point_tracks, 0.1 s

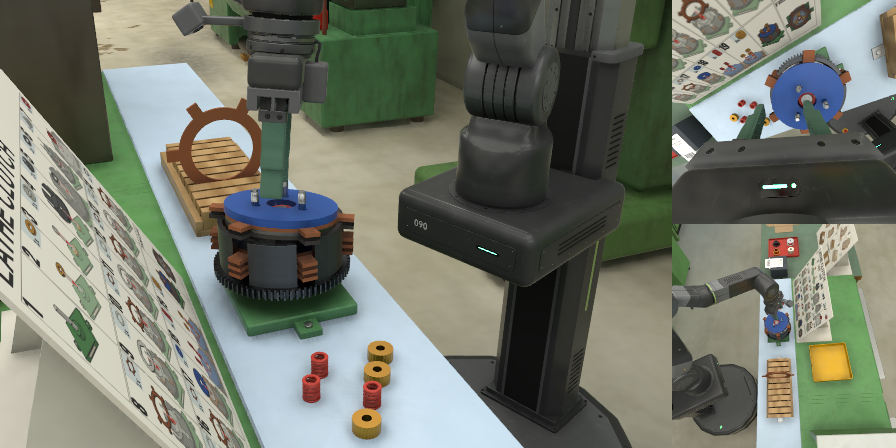R -60 -46 725, -7 95 31, 2 -31 95, 55. Base. Camera 429, 0 -90 -43
0: (279.7, 51.1, 0.687)
1: (270.1, 186.0, 0.689)
2: (277.4, 166.9, 0.760)
base: (0.000, 0.000, 0.000)

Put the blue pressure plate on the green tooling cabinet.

0: (281.2, 71.6, 0.696)
1: (269.7, 204.6, 0.697)
2: (281.4, 184.4, 0.768)
